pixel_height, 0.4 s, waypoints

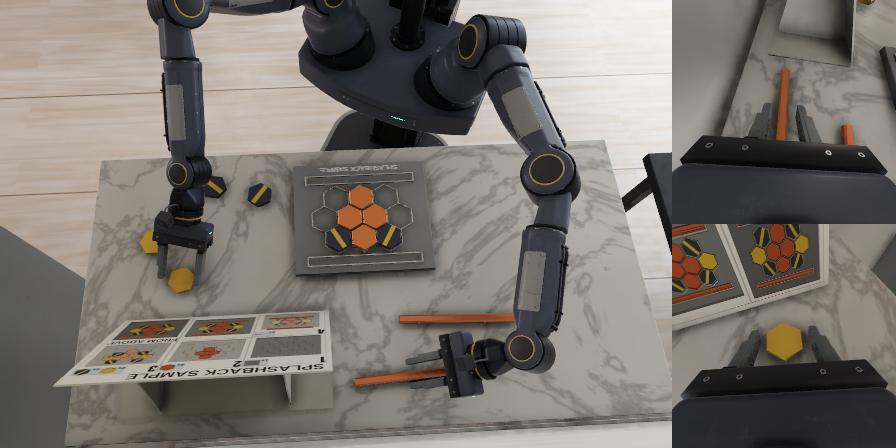R -319 1065 310, -16 60 -78, -98 0 20, 67. L 160 1037 110, -78 62 -9, -12 0 99, 33. Base. Camera 1091, 1 93 37, 100 -1 0

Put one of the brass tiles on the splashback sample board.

R179275021500500500474 L415372054500500500500 B500500500
